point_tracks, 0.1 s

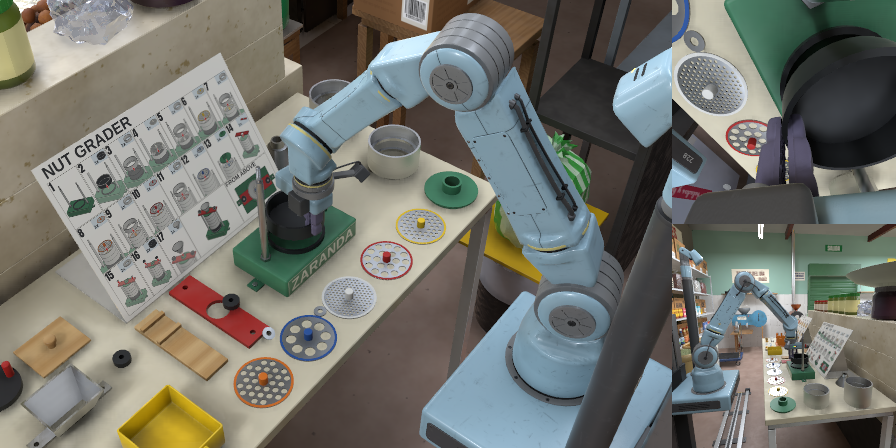R -38 3 1411, 0 71 70, -68 -52 52, 3. Base. Camera 1091, 0 -71 -70
0: (312.1, 172.5, 1.327)
1: (317.7, 228.5, 1.405)
2: (308.7, 221.5, 1.418)
base: (0.000, 0.000, 0.000)

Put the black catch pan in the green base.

0: (312.2, 175.3, 1.330)
1: (317.1, 230.5, 1.409)
2: (309.3, 224.4, 1.419)
